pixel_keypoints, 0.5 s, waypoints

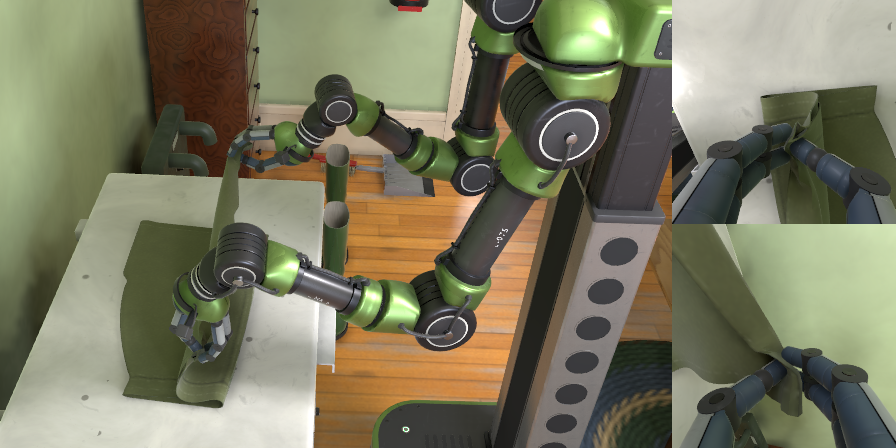R -195 -141 1572, -95 14 27, -26 -84 -47, 0, tips 0 -5 146, 12 6 147, -12 7 148. L -215 207 1301, -4 79 61, -95 -22 21, 0, tips 0 14 143, 12 -1 146, -12 0 145. Base. Camera 1929, 4 -79 -61

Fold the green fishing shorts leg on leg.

R458343479402366479399352479t500525485i500480489m500478488 L362568473360650475374655474t500481491i500516491m500514492 B500500500
